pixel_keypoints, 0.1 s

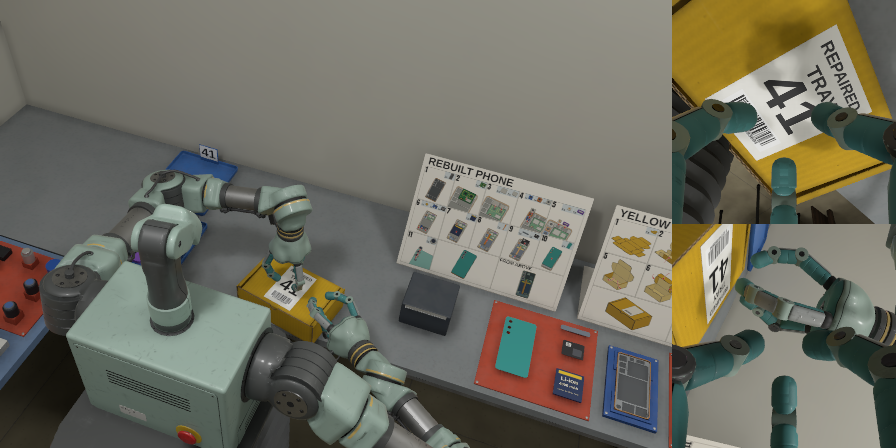R -32 175 1500, -53 -55 64, 15 -81 -57, 29, tips 0 -23 147, 19 11 146, -20 12 146. L -109 125 1618, -6 70 71, 53 -58 62, 41, tips 0 29 146, 24 -14 146, -25 -14 146. Base. Camera 2151, 6 -71 -71

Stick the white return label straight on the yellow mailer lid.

R542681483504640481508612477i500500500m500500500 L450537501457576502441603499t500504500i504498500m497498500 B500500500
